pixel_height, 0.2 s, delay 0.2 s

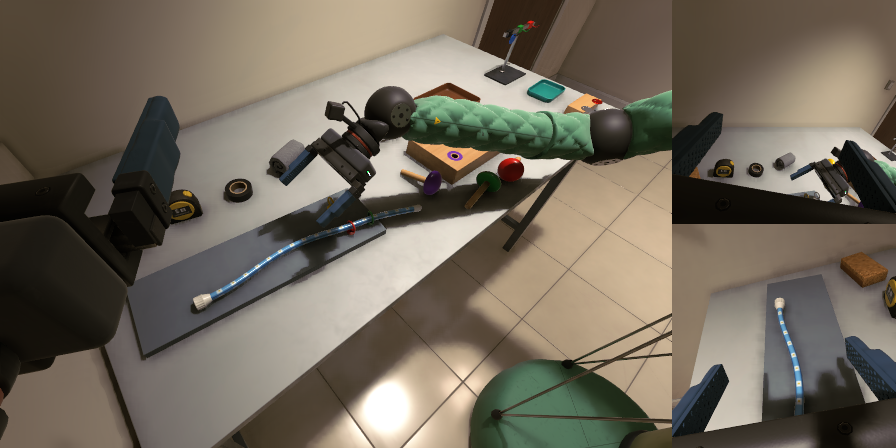R -46 424 407, -70 50 -51, -60 -2 80, 110. L -155 115 152, -17 7 98, 98 -8 18, 110. Camera 573, 2 77 63, 100 -2 0

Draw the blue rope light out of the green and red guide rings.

R282219114502506492500 L048139458500500500500
